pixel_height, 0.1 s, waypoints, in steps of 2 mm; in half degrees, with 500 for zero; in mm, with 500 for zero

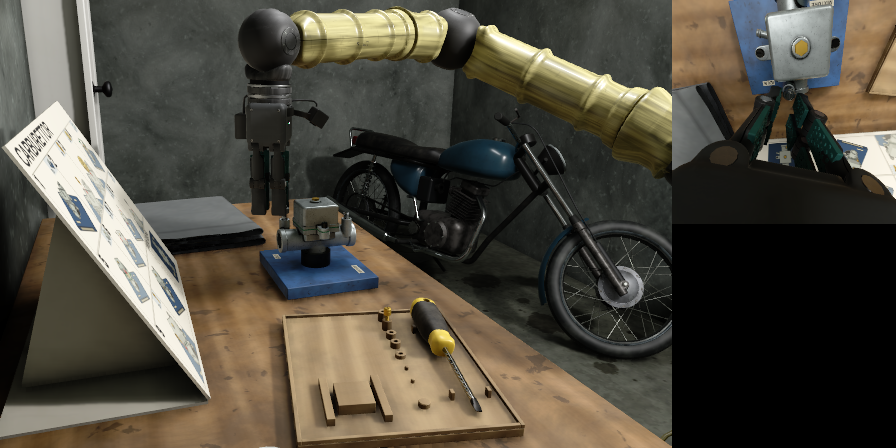R -96 224 875, -1 100 -1, -5 -1 -100, 19. Camera 1164, 0 28 96, 100 -1 0

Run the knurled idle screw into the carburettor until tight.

R269201470500471500502
